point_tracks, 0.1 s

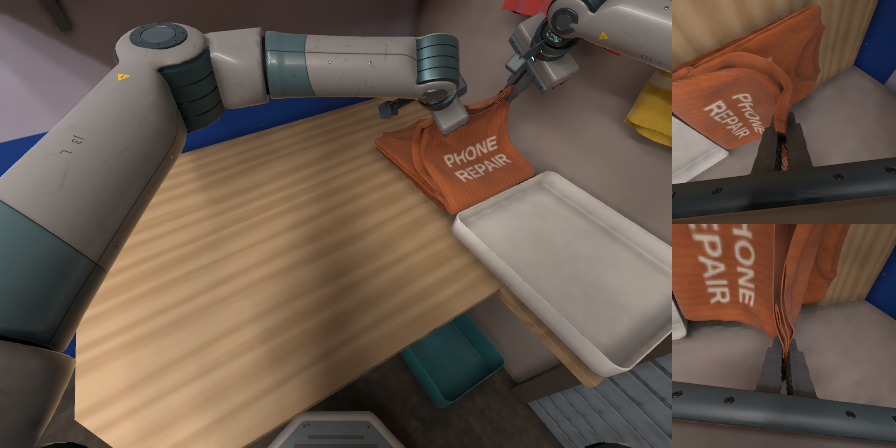R 408 -307 689, 16 8 98, -42 -90 14, 7. L 238 -232 653, 40 -5 92, -43 -89 14, 7. Base. Head 0 50. Camera 1349, 0 -64 -77
0: (535.4, 60.0, 0.571)
1: (512.2, 96.6, 0.688)
2: (506.3, 87.0, 0.691)
10: (438.3, 100.3, 0.543)
11: (439.4, 112.8, 0.654)
12: (445.4, 123.3, 0.651)
base: (0.000, 0.000, 0.000)
head: (0.000, 0.873)

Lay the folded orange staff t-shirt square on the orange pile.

0: (525.1, 64.3, 0.593)
1: (503.6, 98.8, 0.709)
2: (498.3, 90.1, 0.713)
10: (431.8, 102.4, 0.562)
11: (433.6, 115.1, 0.674)
12: (438.8, 124.4, 0.671)
